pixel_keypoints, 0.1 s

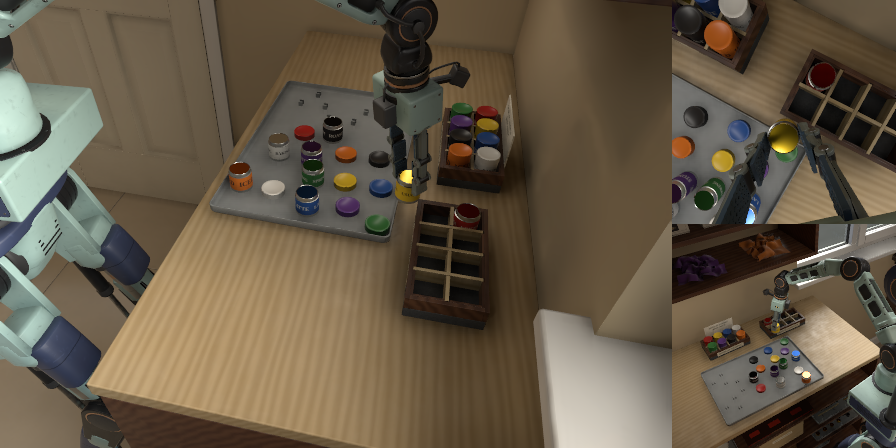R 124 -84 850, 13 66 74, 50 60 -62, 42. Base. Camera 637, 3 -73 -69

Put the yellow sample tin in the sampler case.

R593366459583440461603466467 B500500500
